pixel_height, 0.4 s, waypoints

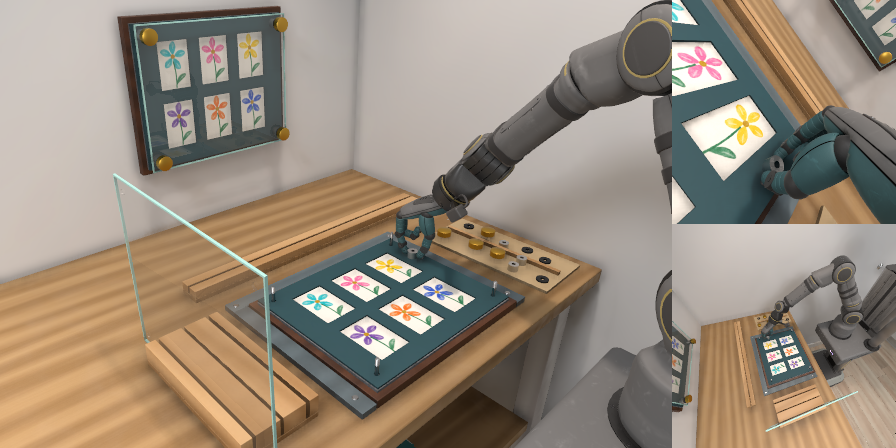R 144 476 841, 0 100 0, -82 0 58, 8, tips 13 24 105, 13 53 106, 6 36 62. Base. Camera 511, 1 45 89, 100 -2 0

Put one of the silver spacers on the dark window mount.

R411239052500502500492t500509497i502489496m500500499 B500500500
